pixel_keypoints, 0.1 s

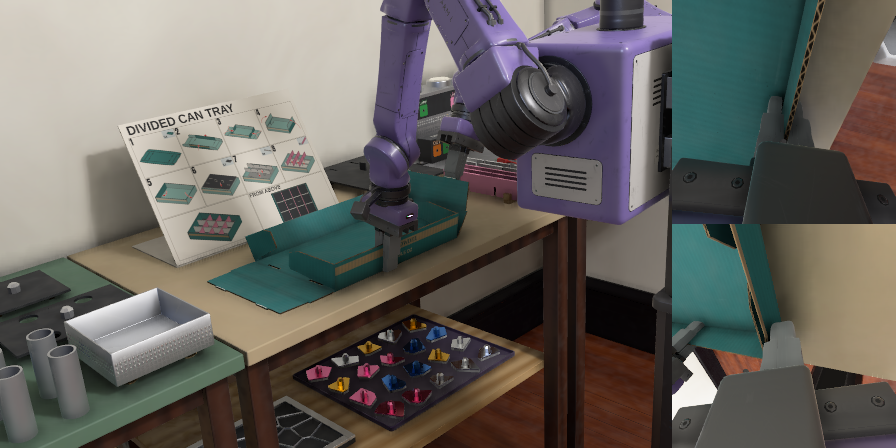R 231 -84 1569, -24 97 2, 71 16 68, 0. L 91 68 1394, -1 90 43, 67 33 -67, 6. Base. Camera 1335, -9 -94 -32

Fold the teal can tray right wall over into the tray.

R622350494604434493612438496 L552465502554560503545554500 B500500500
